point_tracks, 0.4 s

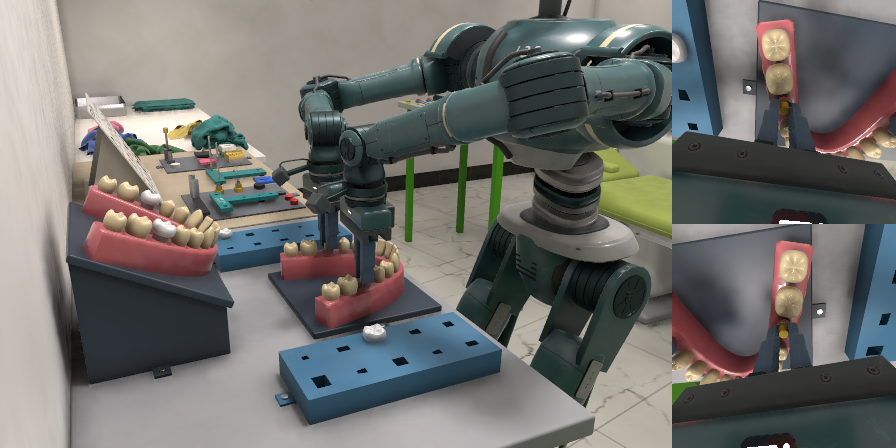R -14 32 1106, 2 94 33, -48 -28 83, 13. L 46 79 965, 2 94 33, -30 -31 90, 13. Base. Camera 469, -2 -94 -33
0: (325.7, 177.3, 1.066)
1: (331.8, 242.8, 1.092)
2: (323.4, 237.4, 1.120)
10: (363.5, 201.0, 0.925)
11: (360.1, 268.0, 0.980)
12: (367.1, 275.9, 0.950)
base: (0.000, 0.000, 0.000)

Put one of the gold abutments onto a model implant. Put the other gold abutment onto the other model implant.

0: (325.7, 177.3, 1.066)
1: (334.1, 244.4, 1.084)
2: (321.2, 235.9, 1.127)
10: (363.5, 201.0, 0.925)
11: (358.2, 265.9, 0.988)
12: (369.1, 278.2, 0.942)
